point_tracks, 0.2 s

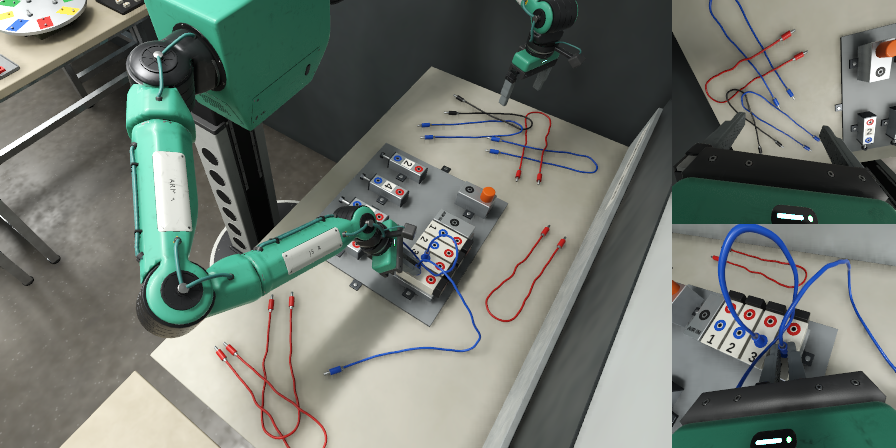R 176 96 999, 68 47 56, -10 82 -56, 11. L 478 -340 1140, 0 57 82, -86 42 -29, 110. Base. Camera 956, -1 -57 -82
0: (380.0, 242.1, 0.931)
1: (413.1, 259.6, 1.008)
2: (413.0, 271.8, 0.990)
10: (537.8, 49.8, 1.041)
11: (501.4, 99.8, 1.121)
12: (538.4, 83.0, 1.159)
base: (0.000, 0.000, 0.000)

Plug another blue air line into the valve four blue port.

0: (380.0, 241.7, 0.930)
1: (412.9, 261.6, 1.004)
2: (412.8, 269.3, 0.993)
10: (537.7, 49.8, 1.042)
11: (501.3, 99.8, 1.121)
12: (538.2, 83.0, 1.159)
